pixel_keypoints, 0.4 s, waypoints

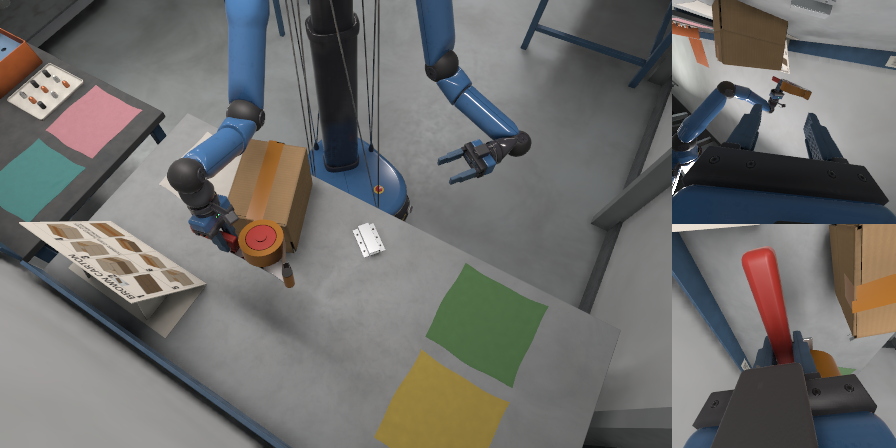R -268 43 1047, 19 64 74, 42 -74 53, 26. L 318 -153 1202, -93 36 -11, 37 83 -42, 60. Base. Camera 1239, -5 -43 -90

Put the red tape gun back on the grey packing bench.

R371475499389528506394519492 L647397500 B563534513
